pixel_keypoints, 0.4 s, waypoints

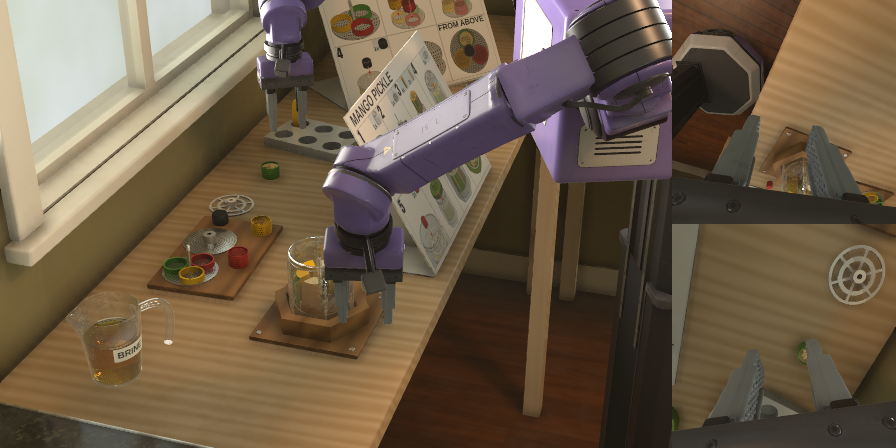R -88 -187 2023, 2 90 44, -98 11 -16, 42. L 38 109 1411, 4 75 66, -100 -2 8, 46. Base. Camera 944, -3 -88 -48

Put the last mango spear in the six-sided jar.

R458215573472296579448309567 L527522500503625500554627500 B500500500
